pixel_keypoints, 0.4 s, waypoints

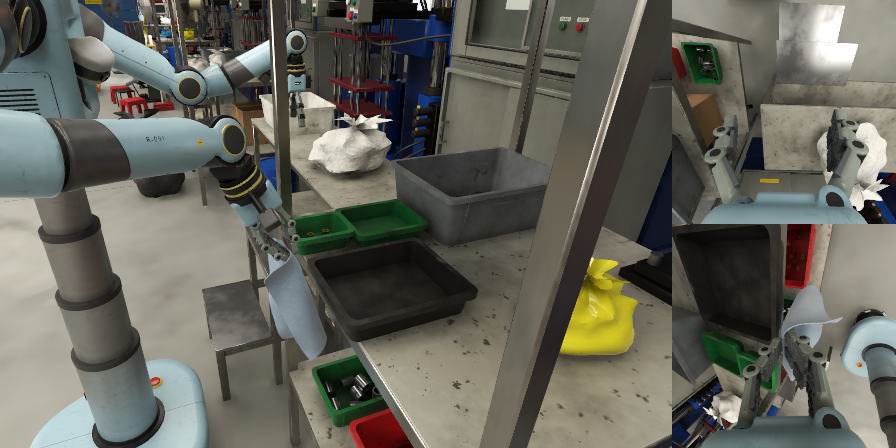R -81 47 734, 38 70 60, -80 58 -17, 3. L -125 -314 1320, -2 89 46, -38 -43 82, 104. Camera 497, 1 -89 -46

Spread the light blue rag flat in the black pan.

R418463501457534500448544501 L458287500
